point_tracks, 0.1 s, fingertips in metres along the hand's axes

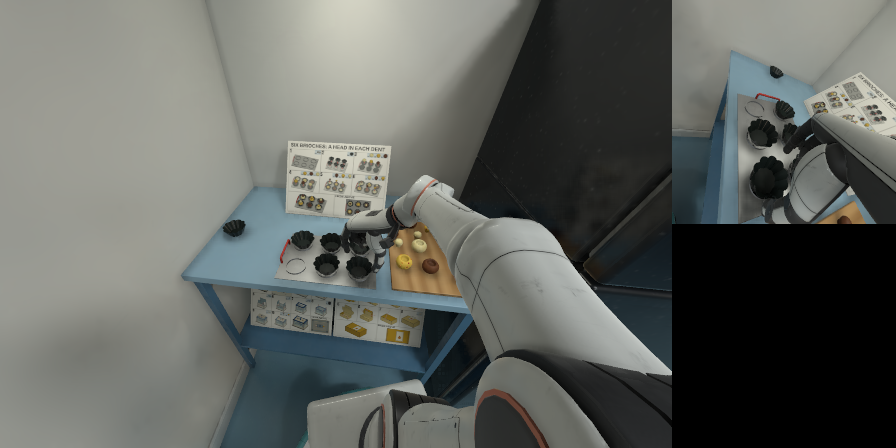R 75 101 682, -1 77 63, -72 -44 53, 59, tips 21 11 176, 22 121 178, 9 62 105, -15 58 94, -30 56 84. Base. Head -10 39. Camera 1441, 0 -78 -63
0: (363.0, 225.9, 0.606)
1: (370.0, 263.0, 0.661)
2: (349.7, 249.5, 0.703)
3 thumb: (0.021, 0.011, 0.176)
4 index: (0.022, 0.121, 0.178)
5 middle: (0.009, 0.062, 0.105)
6 ring: (-0.015, 0.058, 0.094)
7 little: (-0.030, 0.056, 0.084)
base: (0.000, 0.000, 0.000)
head: (-0.175, 0.681)

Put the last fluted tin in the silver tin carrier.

0: (354.2, 213.1, 0.594)
1: (363.0, 252.6, 0.646)
2: (341.7, 238.9, 0.691)
3 thumb: (0.021, 0.009, 0.177)
4 index: (0.022, 0.124, 0.178)
6 ring: (-0.015, 0.058, 0.093)
7 little: (-0.031, 0.056, 0.083)
